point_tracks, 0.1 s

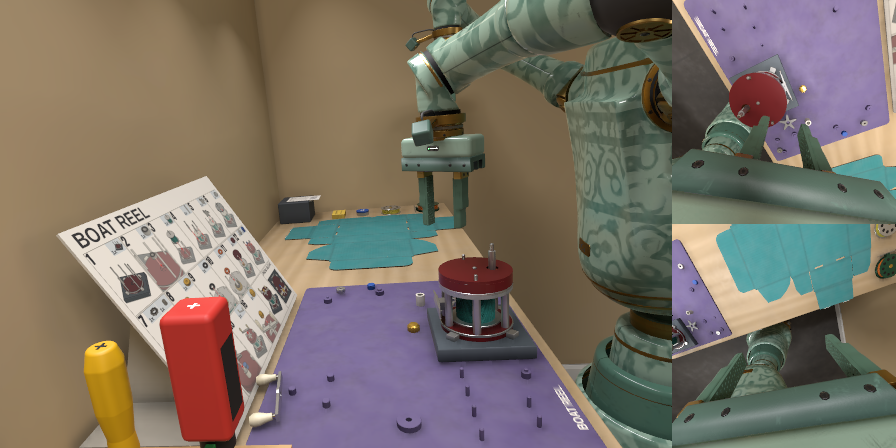R 274 -306 1070, 10 97 24, 19 -25 95, 110. L 162 -9 667, 9 97 24, -74 -9 67, 41. Base. Camera 358, -10 -97 -24
0: (446.8, 43.3, 1.041)
1: (450.0, 95.7, 1.008)
2: (447.3, 96.6, 1.131)
10: (440.1, 136.0, 0.639)
11: (425.3, 215.3, 0.688)
12: (461.8, 218.6, 0.647)
base: (0.000, 0.000, 0.000)

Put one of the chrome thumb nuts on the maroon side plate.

0: (446.7, 43.3, 1.041)
1: (449.9, 95.7, 1.008)
2: (447.3, 96.6, 1.132)
10: (407.6, 145.7, 0.686)
11: (399.5, 219.5, 0.731)
12: (424.6, 222.3, 0.698)
